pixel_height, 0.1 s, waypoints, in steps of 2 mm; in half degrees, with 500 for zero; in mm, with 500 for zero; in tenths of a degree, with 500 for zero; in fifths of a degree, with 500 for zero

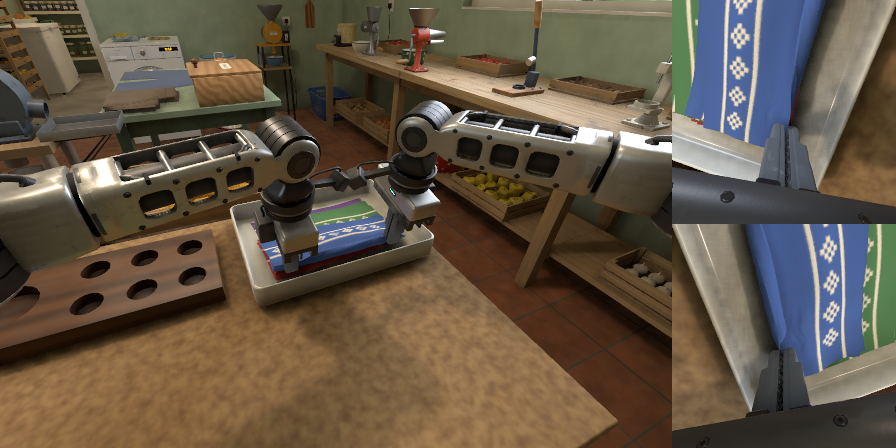R 100 347 463, -8 98 19, -38 -21 90, 2. L -73 347 389, -8 98 18, 39 20 -90, 2. Base. Head -12 35. Camera 1163, 0 57 82, 100 0 0

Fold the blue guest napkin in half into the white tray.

R391233408500500500514 L289261409501500500515 B500500500 E501500
